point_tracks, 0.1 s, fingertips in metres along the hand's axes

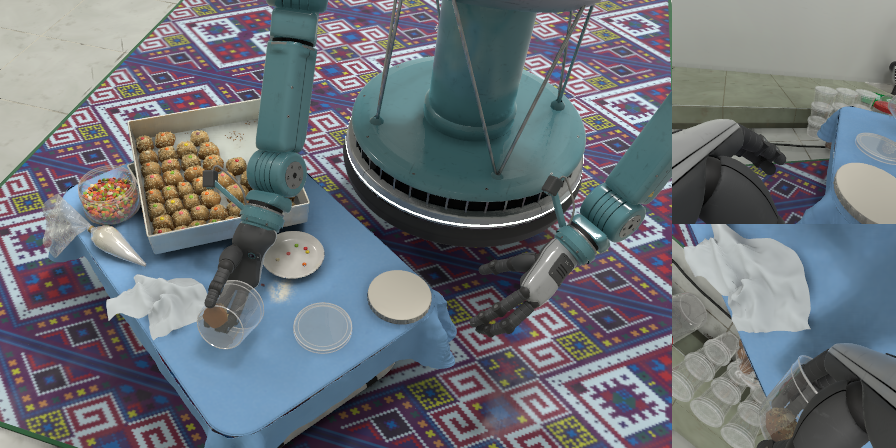R -171 120 953, -34 63 -69, -3 73 68, 30, tips 14 25 124, 21 68 125, 4 71 125. L 223 107 1033, -75 32 58, 24 -69 68, 92, tips 15 7 124, 21 -100 125, 4 -100 125. Camera 851, 2 -70 -72
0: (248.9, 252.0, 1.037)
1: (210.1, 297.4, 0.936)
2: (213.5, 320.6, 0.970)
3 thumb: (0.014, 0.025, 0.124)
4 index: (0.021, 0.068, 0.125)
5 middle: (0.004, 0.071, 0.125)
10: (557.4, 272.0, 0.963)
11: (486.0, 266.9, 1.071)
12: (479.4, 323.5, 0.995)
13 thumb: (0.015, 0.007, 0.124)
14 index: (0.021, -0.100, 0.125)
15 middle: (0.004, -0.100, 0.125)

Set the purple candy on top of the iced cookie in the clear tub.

0: (248.6, 251.8, 1.036)
1: (210.3, 301.0, 0.940)
2: (212.7, 317.4, 0.965)
3 thumb: (0.014, 0.028, 0.123)
4 index: (0.020, 0.068, 0.125)
5 middle: (0.004, 0.067, 0.124)
10: (557.4, 272.1, 0.963)
11: (486.0, 266.9, 1.071)
12: (479.4, 323.5, 0.995)
